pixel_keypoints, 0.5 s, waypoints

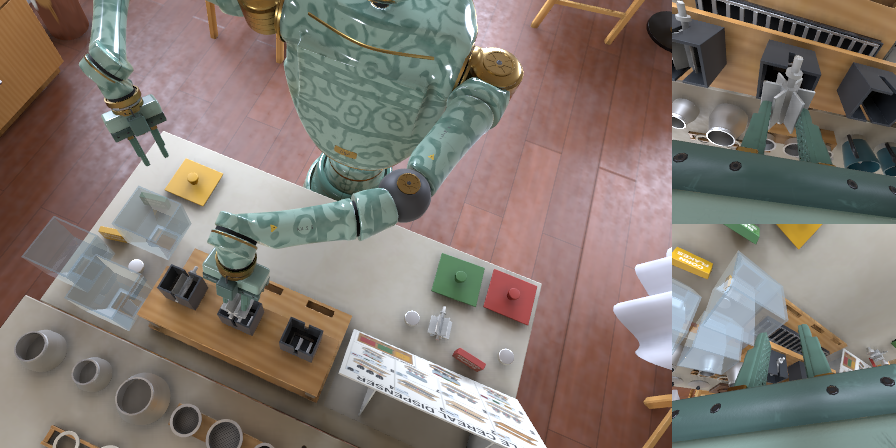R -399 -151 1026, 17 71 69, 83 -48 29, 32. L -195 149 913, -16 62 76, 92 37 -11, 28. Base. Camera 1153, 7 -42 -90

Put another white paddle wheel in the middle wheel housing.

R293325500 L402570533406622531397616528 B500500500
